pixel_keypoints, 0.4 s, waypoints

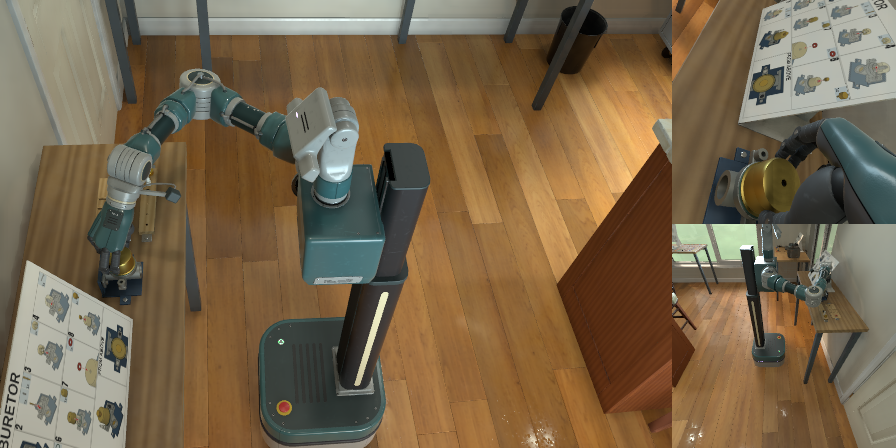R -477 73 1422, -23 56 79, -22 76 -61, 50, tips 15 12 124, 24 78 125, 6 77 125, -10 43 56, -22 42 51. Base. Camera 2193, 9 -58 -81

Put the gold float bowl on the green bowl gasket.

R281503500291528502276570498t500494500i500507500m500508500r500500502l501499501 B500500500
